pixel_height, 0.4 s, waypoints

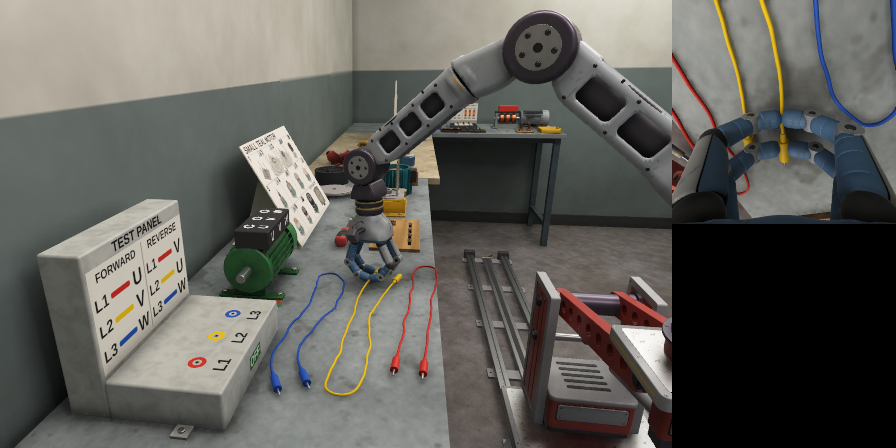R 76 448 959, 6 100 -4, -88 7 48, 0, tips 18 -9 132, 18 5 132, -18 11 130, -18 -12 130. Base. Camera 458, 0 32 95, 100 1 0

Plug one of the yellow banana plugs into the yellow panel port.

R354267056511509528500t500517486i500474477m500476482r500525482 B500500500
